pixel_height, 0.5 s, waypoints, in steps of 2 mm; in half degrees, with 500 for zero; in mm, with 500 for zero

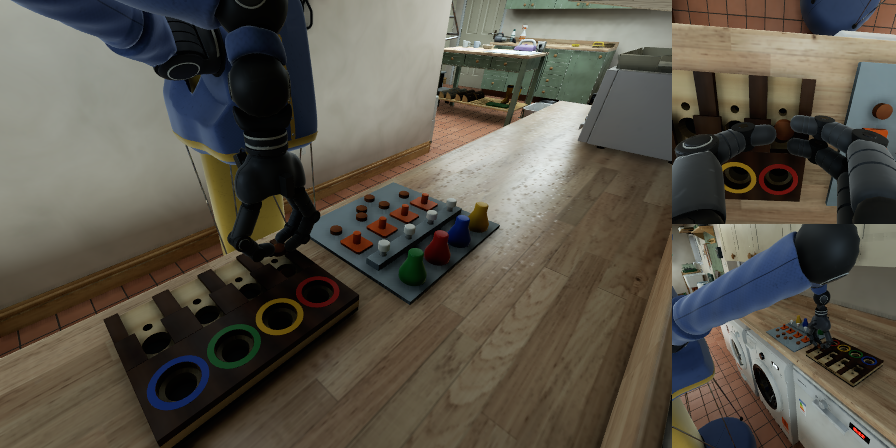R -96 340 447, 0 100 1, 72 -1 69, 14, tips 0 -21 159, 15 17 160, -15 15 161. Camera 1310, 0 54 84, 100 -1 0

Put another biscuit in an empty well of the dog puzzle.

R248279479499500501486t500509496i500493496m500493497
